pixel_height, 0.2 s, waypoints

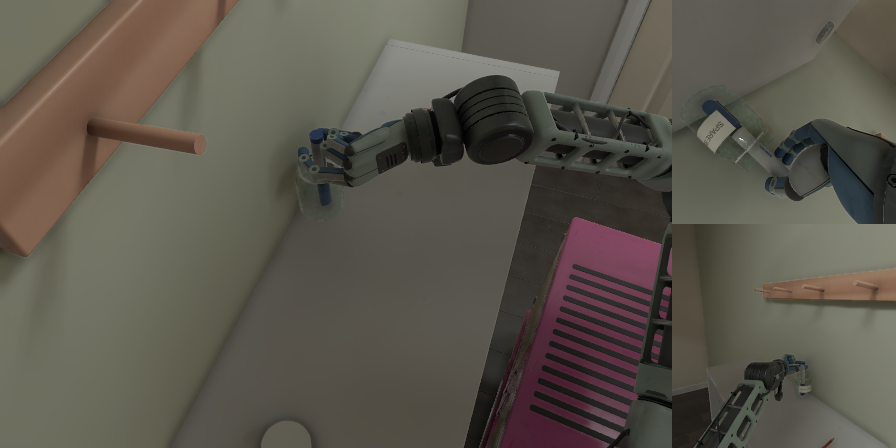R -53 526 508, -86 8 51, -50 11 -86, 24, tips 12 20 105, 20 57 105, 5 56 105, -9 35 47, -19 35 43. Camera 648, -4 80 59, 100 5 0

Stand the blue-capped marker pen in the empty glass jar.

R315146121500500500512t500494500i500506500m500506500r500499505l501498503
